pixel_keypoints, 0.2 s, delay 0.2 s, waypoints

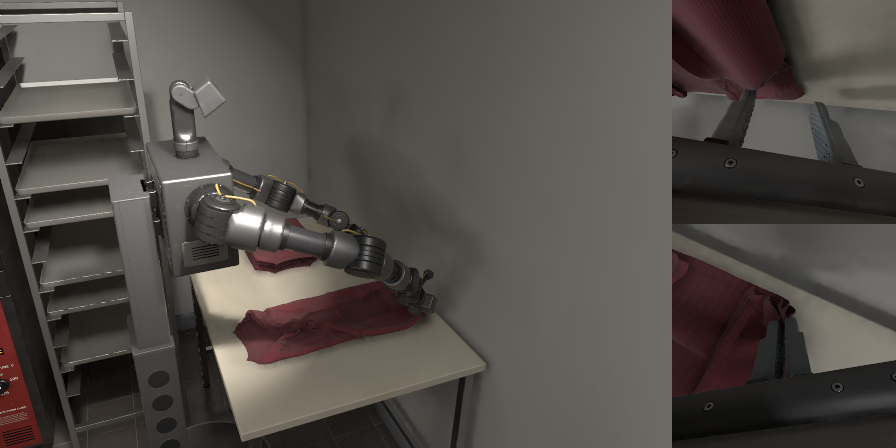R 295 285 1821, 36 44 83, 87 18 -47, 4. L 202 197 2037, 66 73 18, 13 -35 93, 54. Base. Camera 1079, 1 -90 -43

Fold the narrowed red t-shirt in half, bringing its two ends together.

R578608500581623501591628499 L532549503553576503552590503 B500500500
